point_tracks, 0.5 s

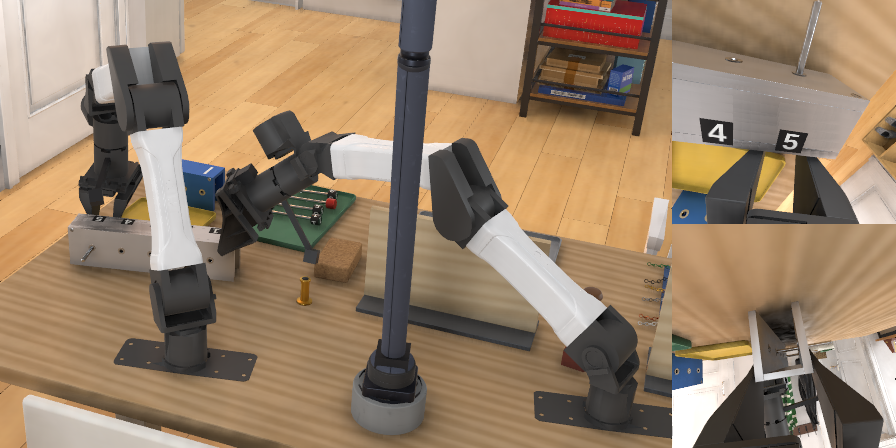R -178 31 1643, -82 46 33, -12 44 -89, 53. L -399 7 1706, -10 84 53, -99 -15 5, 33. Camera 1634, 5 -89 -45
0: (285.8, 208.1, 1.603)
1: (232.0, 231.7, 1.676)
2: (222.6, 251.7, 1.611)
10: (101.8, 166.0, 1.643)
11: (88.3, 224.4, 1.708)
12: (118.0, 229.2, 1.705)

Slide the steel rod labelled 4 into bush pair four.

0: (285.8, 208.0, 1.603)
1: (231.4, 233.1, 1.671)
2: (223.3, 250.3, 1.616)
10: (102.2, 166.6, 1.643)
11: (96.0, 226.3, 1.707)
12: (112.2, 228.8, 1.705)
